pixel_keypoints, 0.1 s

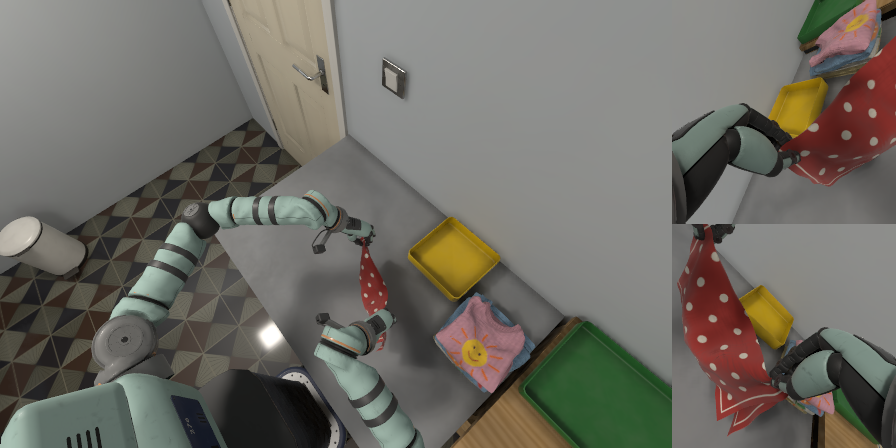R 105 241 757, 16 43 89, 82 -56 13, 0, tips 11 37 103, 18 43 105, 2 43 104. L 72 50 864, 16 47 87, -99 12 12, 0, tips 15 -35 103, 19 -47 105, 3 -44 104. Base. Camera 983, -11 -47 -88

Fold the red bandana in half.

R539627506538645505545638505t505522488i499484492m501493497 L524485507525517507532516506t502476488i498519491m500506497
